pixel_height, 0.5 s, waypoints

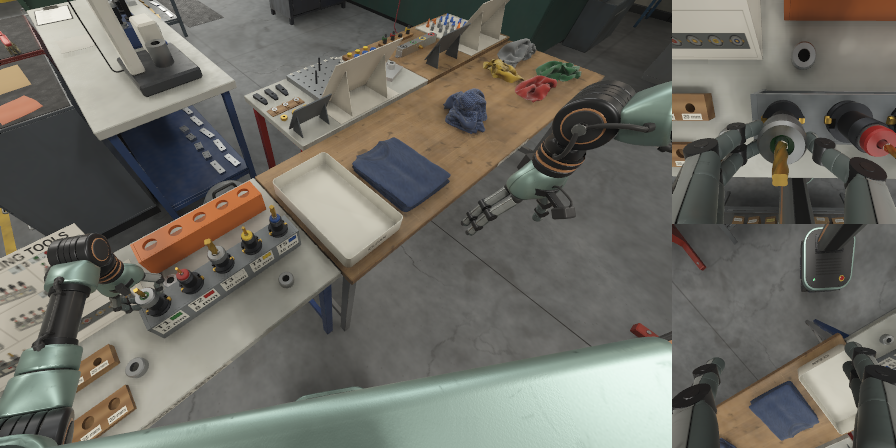R 337 455 326, 0 100 0, -99 0 -16, 126, tips 0 -75 146, 12 74 147, -12 74 147. L -496 713 263, -1 100 0, 79 1 61, 41, tips 0 29 145, 12 -29 146, -12 -29 146. Base. Camera 875, 0 82 57, 100 0 0

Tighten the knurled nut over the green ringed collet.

R504219420i500500500m500500500 L146296163500622500485t500473490i500523493m500523493 B500500500
